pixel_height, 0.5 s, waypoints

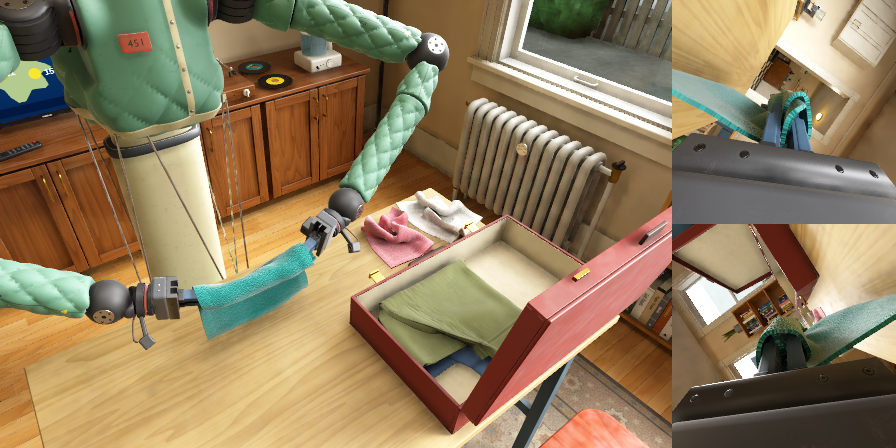R -245 763 698, 97 14 20, -20 93 30, 8. L -84 763 808, -55 14 -82, 20 -93 -30, 9. Base. Camera 939, 0 63 78, 100 -1 0

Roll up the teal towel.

R217302167515500510499 L298266167515500510499 B500500500
